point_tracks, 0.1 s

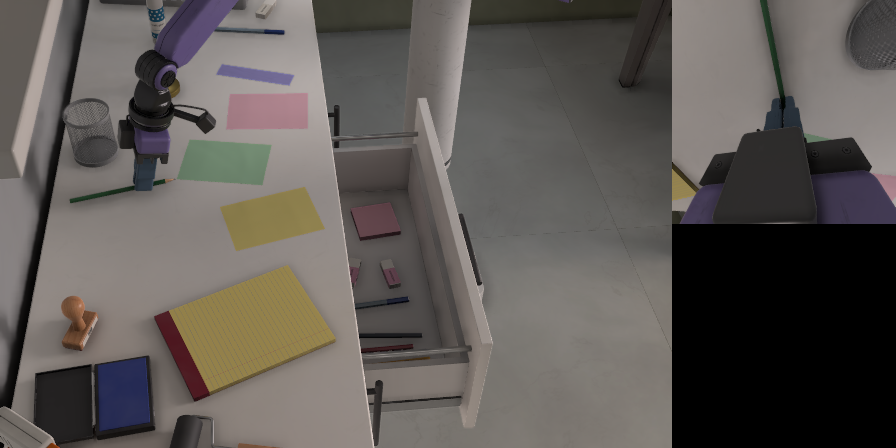R -320 -72 1447, -23 73 64, -31 -68 66, 7. Camera 1238, 0 -70 -72
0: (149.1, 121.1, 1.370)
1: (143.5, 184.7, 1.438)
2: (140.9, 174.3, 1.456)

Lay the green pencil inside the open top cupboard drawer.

0: (159.6, 108.5, 1.345)
1: (154.2, 172.3, 1.416)
2: (152.3, 164.4, 1.430)
